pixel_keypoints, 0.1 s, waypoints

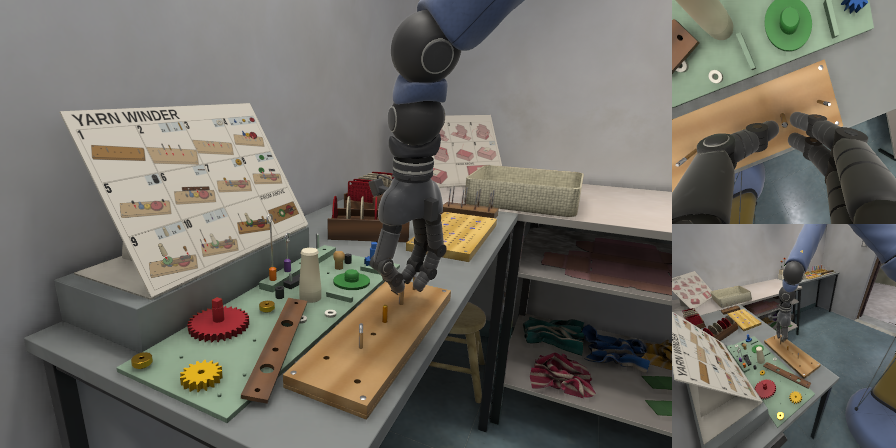R 116 90 739, 1 91 41, 81 -25 53, 12, tips 0 -18 176, 15 17 178, -15 17 178. Base. Camera 373, 0 -96 -29

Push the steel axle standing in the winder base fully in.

R575461501563567494575561491t500499500i500501500m500499499 B500500500
